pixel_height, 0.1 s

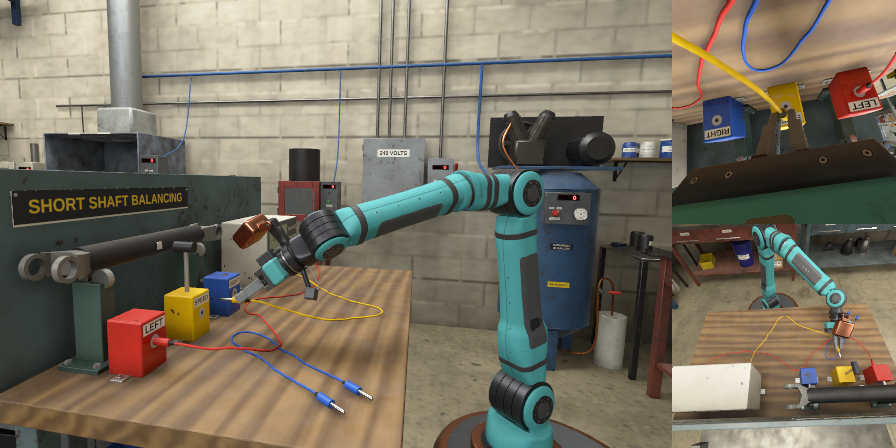R -195 251 830, -77 62 12, -15 0 -99, 12. Base. Camera 351, 0 11 99, 100 -2 0

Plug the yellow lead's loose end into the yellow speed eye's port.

R234296098500505501488 B500500500
